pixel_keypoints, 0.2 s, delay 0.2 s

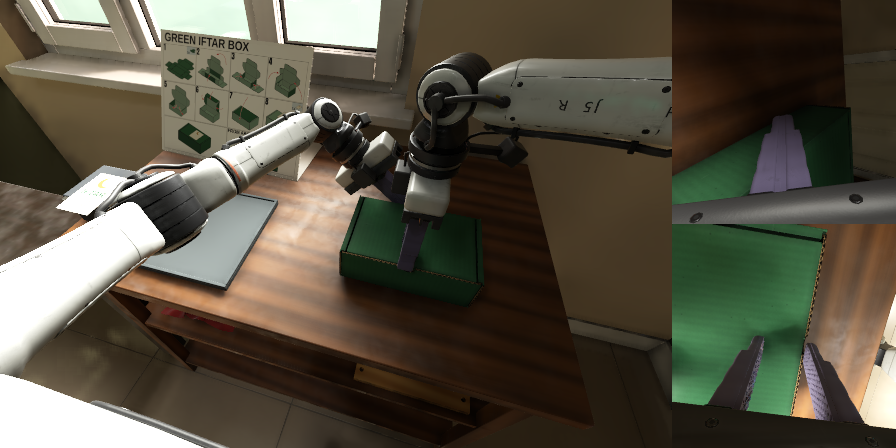R 120 44 493, -1 71 71, -29 67 -68, 45. L 163 -27 611, 73 60 32, 62 -39 -68, 0. Base. Head 17 47. Camera 480, 0 -68 -73

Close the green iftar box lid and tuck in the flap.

R586454518572520509567561505 L538422500 B500500500
